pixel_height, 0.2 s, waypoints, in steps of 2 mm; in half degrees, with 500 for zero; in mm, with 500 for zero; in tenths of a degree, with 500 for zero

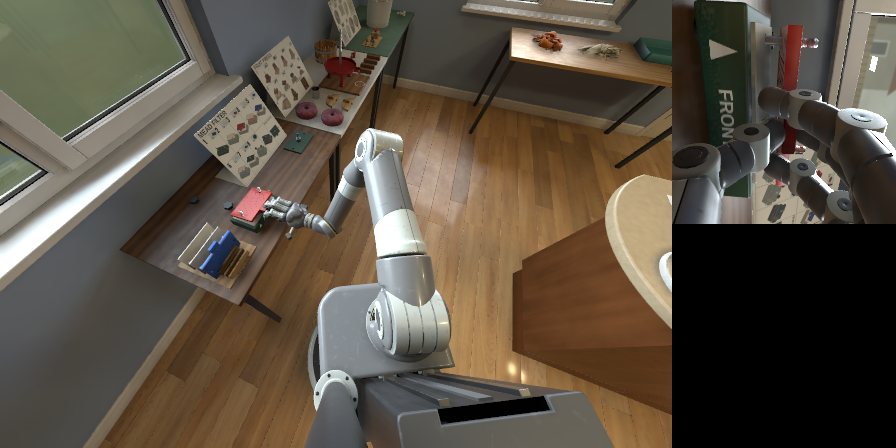R -283 786 541, -94 6 34, -6 -100 2, 5, tips 0 -11 175, 30 -10 172, 0 18 179, -30 -7 172. Base. Camera 1605, 0 86 51, 100 0 0

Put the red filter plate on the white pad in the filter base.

R268208409500500500495t500501500i500500500m500499500r500500500 B500500500
